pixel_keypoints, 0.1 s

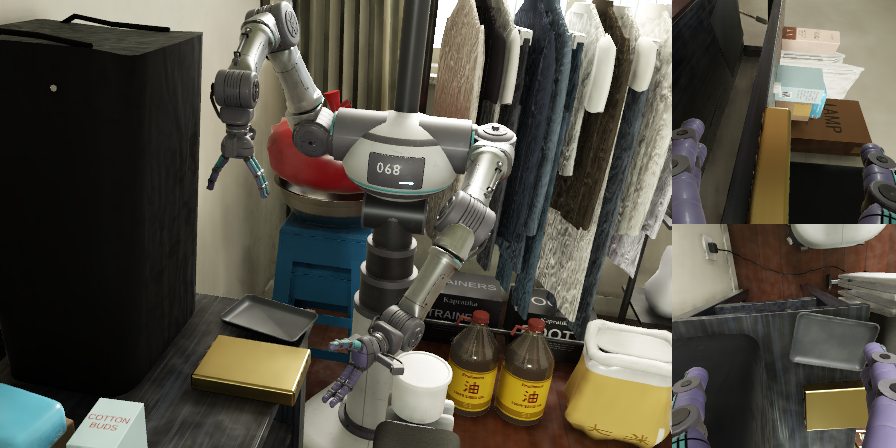R -171 -62 1061, -6 92 39, 98 12 -15, 83, tips 0 -50 96, 8 49 97, -8 49 97. L -5 222 906, -66 27 -70, 5 -92 -40, 83, tips 0 50 96, 8 -49 97, -8 -49 97. Camera 581, 6 -92 -39

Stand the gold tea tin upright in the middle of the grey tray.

R401355505 L544681505
